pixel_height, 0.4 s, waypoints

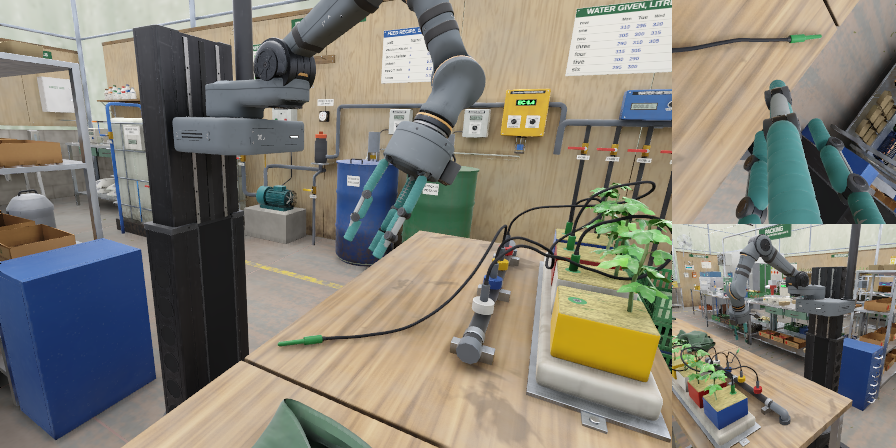R 60 182 581, -45 88 -15, -43 -37 -82, 52. Base. Camera 320, 1 25 97, 100 -2 0

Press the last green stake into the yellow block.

R343290067512474544500
